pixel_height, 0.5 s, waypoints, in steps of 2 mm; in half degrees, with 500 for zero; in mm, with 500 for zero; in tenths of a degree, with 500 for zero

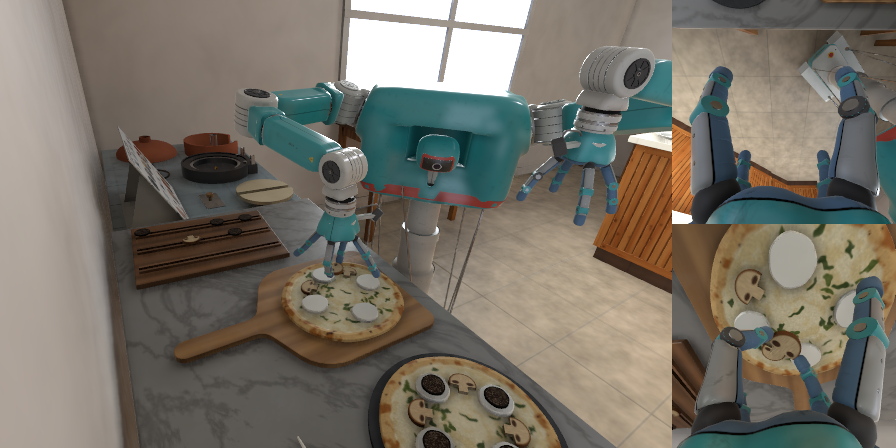R 26 431 649, -1 100 0, -35 0 -94, 38, tips 0 -25 123, 88 0 115, 0 27 123, -88 0 115. L 422 237 598, 0 100 0, -97 0 23, 126, tips 0 73 123, 73 0 123, 0 -73 123, -73 0 123. Base. Camera 1375, 3 46 89, 100 -6 0

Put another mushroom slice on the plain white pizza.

R380282463499482499485t500503500i500500500m500494498r497500498 L565201569 B500500500
